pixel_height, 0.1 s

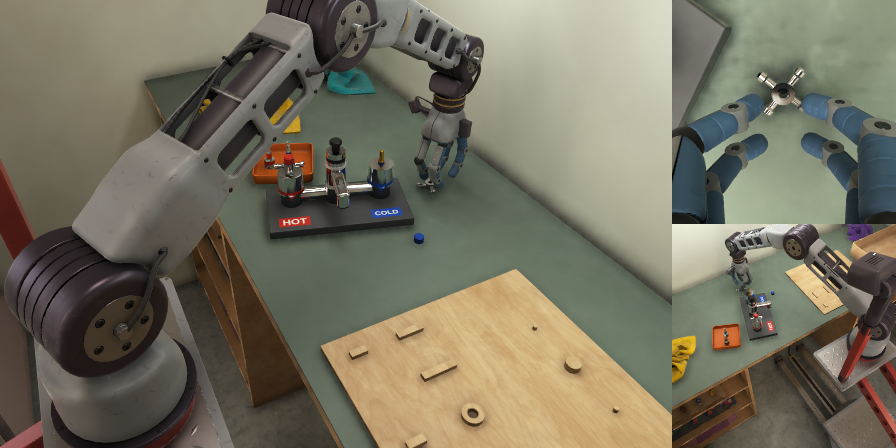R 209 643 948, 0 100 -1, 70 1 71, 29, tips 19 -23 147, 18 22 146, -18 22 146, -18 -22 146. Base. Camera 690, 0 64 77, 100 1 0

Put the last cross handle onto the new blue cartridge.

R438174040500500500501t500500500i500501500m500501500r500499500 B500500500
